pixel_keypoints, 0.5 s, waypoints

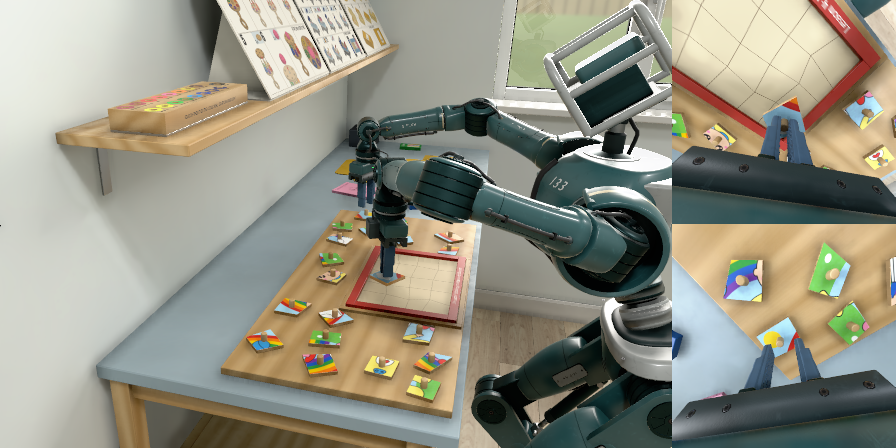R 86 -65 1655, -1 93 37, -63 28 -72, 30. L 106 94 1206, -2 93 37, 18 37 -91, 11. Base. Camera 1409, 2 -93 -38

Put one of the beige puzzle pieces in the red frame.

R530404500 L555455609551530612554526601 B500500500
